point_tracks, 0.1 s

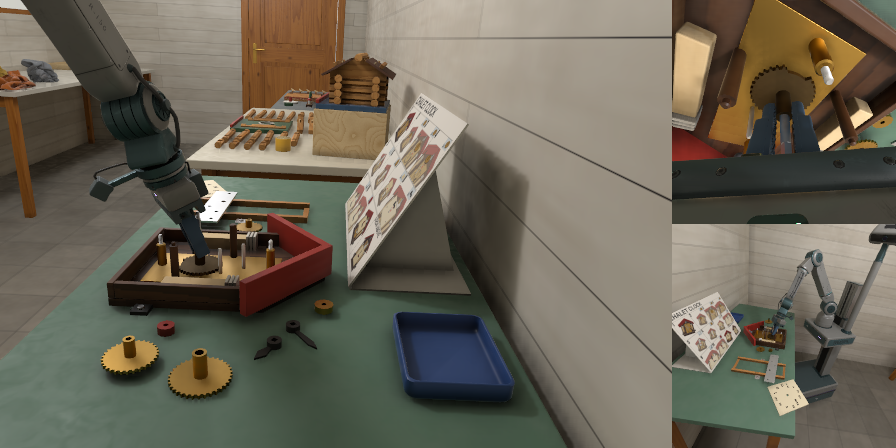R -216 34 789, 24 83 51, -54 -32 78, 15. Base. Camera 1186, 5 -94 -35
0: (166.3, 177.9, 0.728)
1: (201.1, 248.9, 0.775)
2: (193.9, 240.9, 0.803)
base: (0.000, 0.000, 0.000)

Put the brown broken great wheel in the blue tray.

0: (166.2, 172.0, 0.725)
1: (199.6, 242.0, 0.777)
2: (195.5, 237.5, 0.793)
